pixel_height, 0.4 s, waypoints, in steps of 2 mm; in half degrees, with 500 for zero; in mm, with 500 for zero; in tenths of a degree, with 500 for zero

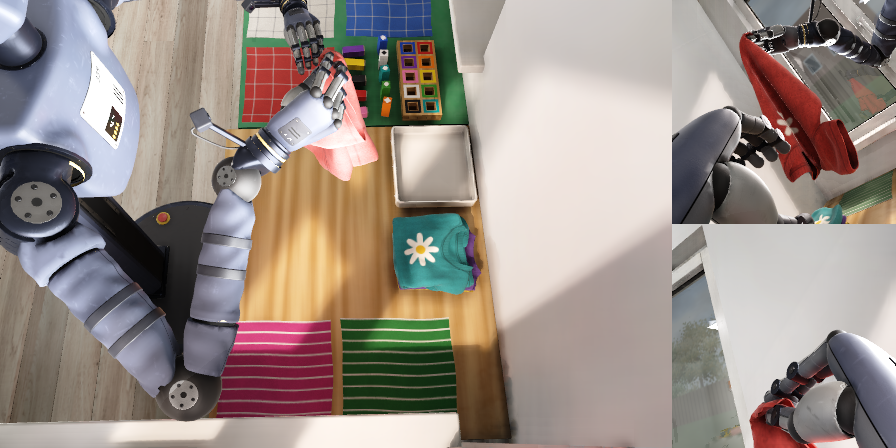R -4 650 516, 41 7 91, 66 -71 -24, 0, tips 14 37 126, 24 50 126, 5 51 126, -10 43 56, -22 42 51. L -68 973 770, 20 51 -84, -11 86 49, 60, tips 15 -10 124, 21 -84 126, 4 -84 125, -13 -85 122, -28 -86 109. Base. Camera 1985, 1 93 37, 100 -1 0

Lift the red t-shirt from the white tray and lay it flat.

R331037692491503496500t505537482i495482492m500485491r500500500l501499501 L308077484496493499499t500500500m500499500r500500500l500500500 B500500500
